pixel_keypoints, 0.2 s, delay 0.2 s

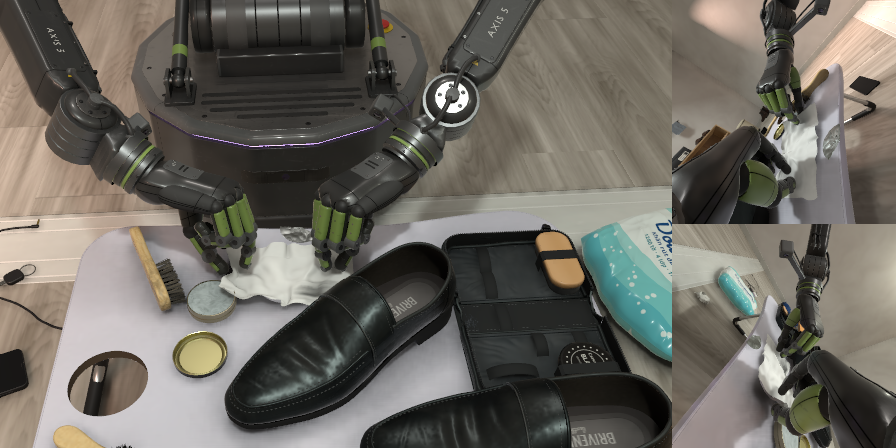R -121 43 844, 27 92 29, 96 -23 -17, 4, tips 15 33 124, 16 61 125, 6 44 74, -10 40 66, -21 39 60. L -2 42 852, -20 93 31, 82 -1 57, 0, tips 15 -37 124, 16 -56 126, 6 -44 75, -10 -40 66, -22 -39 60. Camera 883, 0 -74 -67

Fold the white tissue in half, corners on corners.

R362410501388556501404551502t500505500i500497500m500500500r500500501l500501500 L519409502507552503490554500t501503501i500500500m500500500r500500500l500500500
